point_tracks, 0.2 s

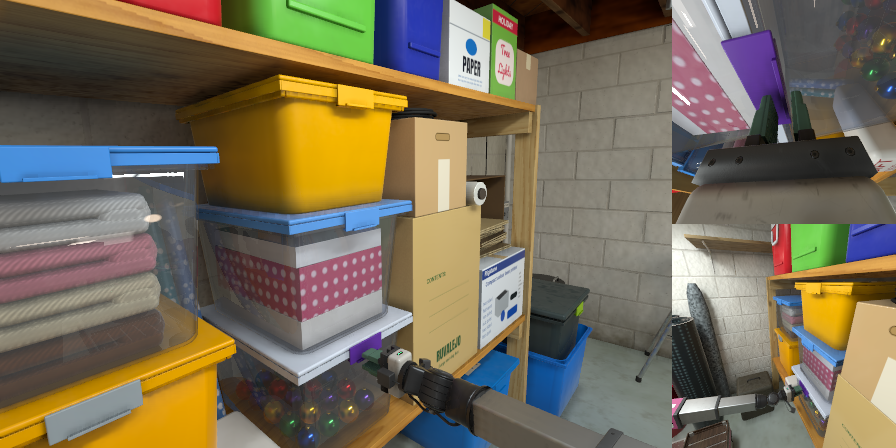R 85 334 898, -71 -9 69, 3 99 16, 20. Camera 749, -4 -99 -16
0: (411.3, 377.5, 0.815)
1: (369.3, 351.2, 0.895)
2: (369.6, 366.2, 0.901)

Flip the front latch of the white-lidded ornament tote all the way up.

0: (408.7, 375.8, 0.821)
1: (367.2, 349.8, 0.901)
2: (367.5, 364.8, 0.908)
